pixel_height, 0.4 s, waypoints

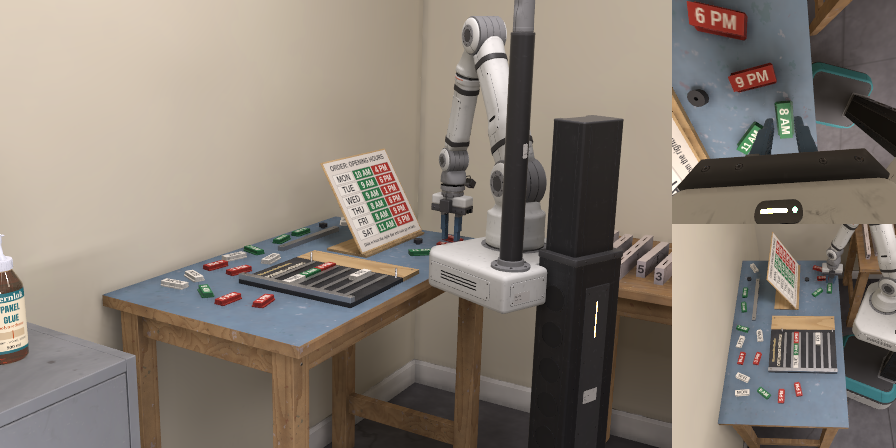R 334 612 2378, 0 100 0, 78 0 -62, 29. Base. Camera 669, 0 24 97, 100 0 0

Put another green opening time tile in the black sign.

R449247022500500500511 B500500500
